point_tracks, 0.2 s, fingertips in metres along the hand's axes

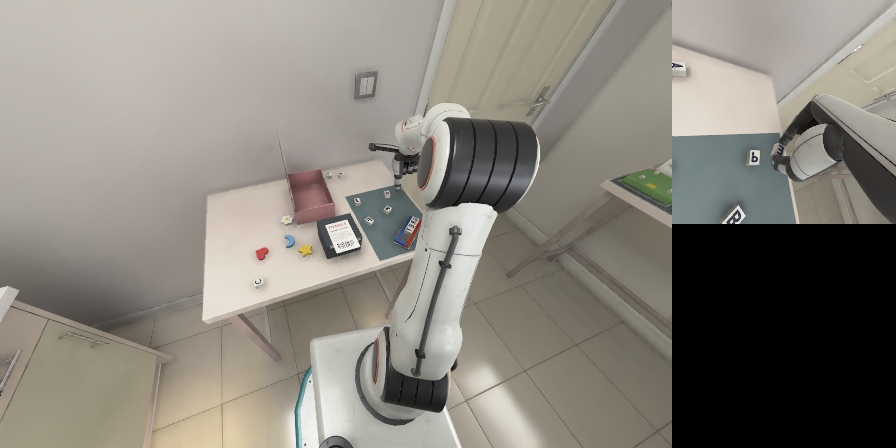R 250 -164 901, 7 70 71, 30 -69 66, 9, tips 21 46 176, 22 87 178, 10 64 90, -15 60 80, -31 59 72. Base. Camera 633, 0 -65 -76
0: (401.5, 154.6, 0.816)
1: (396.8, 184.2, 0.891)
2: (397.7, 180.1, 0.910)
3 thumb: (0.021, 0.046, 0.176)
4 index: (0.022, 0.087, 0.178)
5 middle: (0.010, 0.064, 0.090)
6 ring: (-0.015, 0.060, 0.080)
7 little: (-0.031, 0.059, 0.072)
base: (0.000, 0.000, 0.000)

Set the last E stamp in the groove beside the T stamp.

0: (402.8, 157.6, 0.791)
1: (398.7, 187.2, 0.869)
2: (398.4, 184.1, 0.883)
3 thumb: (0.023, 0.054, 0.174)
4 index: (0.023, 0.079, 0.175)
5 middle: (0.009, 0.064, 0.089)
6 ring: (-0.015, 0.061, 0.079)
